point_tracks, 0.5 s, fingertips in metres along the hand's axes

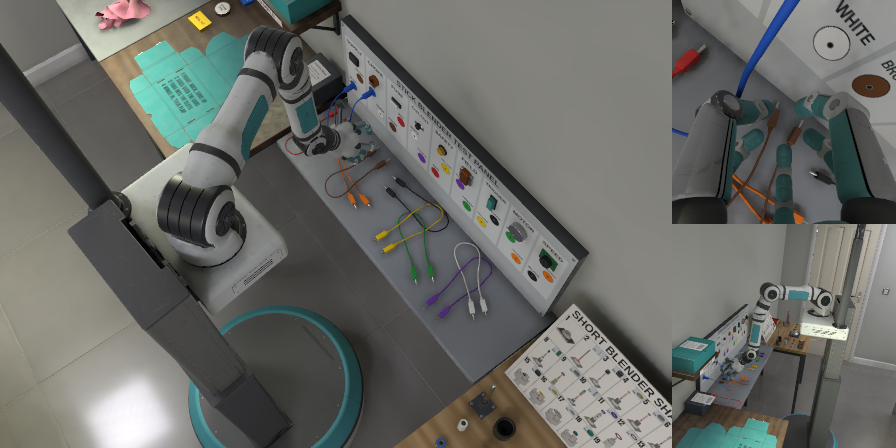R 76 -241 1914, 58 -9 81, 46 86 -24, 44, tips 0 -30 146, 29 -10 147, 18 24 147, -18 25 146, -29 -10 146. Base. Camera 1692, -7 -45 -89
0: (337.6, 139.1, 1.816)
1: (356.2, 130.8, 1.921)
2: (366.5, 149.0, 1.906)
3 thumb: (0.000, -0.030, 0.146)
4 index: (0.029, -0.010, 0.147)
5 middle: (0.018, 0.024, 0.147)
6 ring: (-0.018, 0.025, 0.146)
7 little: (-0.029, -0.010, 0.146)
base: (0.000, 0.000, 0.000)

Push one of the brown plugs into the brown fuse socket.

0: (340.5, 144.1, 1.845)
1: (358.3, 135.9, 1.951)
2: (368.6, 153.8, 1.936)
4 index: (0.029, -0.010, 0.146)
5 middle: (0.018, 0.024, 0.146)
6 ring: (-0.018, 0.025, 0.147)
